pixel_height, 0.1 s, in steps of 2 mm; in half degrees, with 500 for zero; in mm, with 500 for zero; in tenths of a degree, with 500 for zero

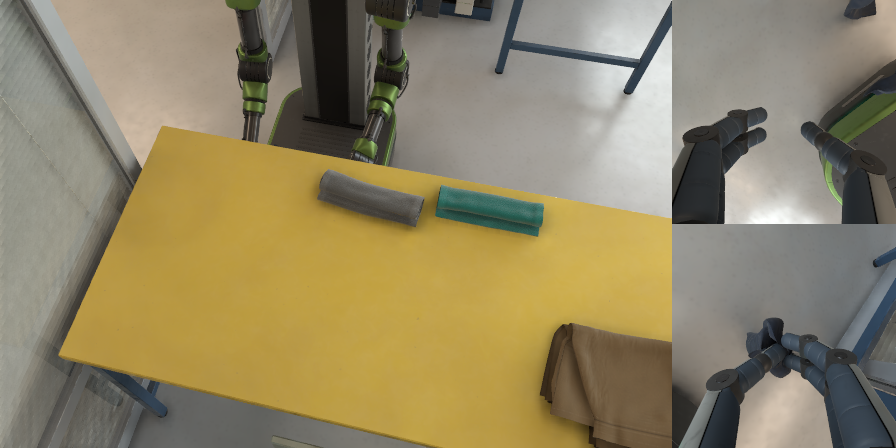R -334 2046 1118, -12 85 -51, -77 -40 -49, 0, tips 0 -7 145, 12 6 147, -12 6 147. L -26 1924 1128, -5 97 -24, -44 19 87, 34, tips 0 26 145, 12 -25 147, -12 -25 146. Base. Camera 2328, -3 88 47, 100 3 0

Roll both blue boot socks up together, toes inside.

R258214149497485509500t500516492i500486493m500488495 L338197199505486503501t500501500i500501500m500500500 B500500500
